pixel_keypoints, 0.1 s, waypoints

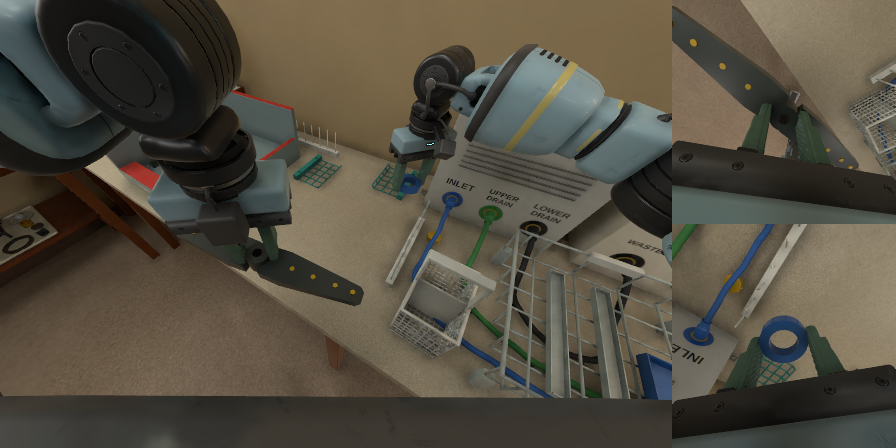R 165 -96 508, -1 64 77, -96 22 -19, 51. L -103 35 292, -1 64 77, 99 -9 10, 30. Base. Camera 501, 0 -65 -76

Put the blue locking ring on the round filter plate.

R588360500583432497559439502 L386429501437535499405541502 B536541521
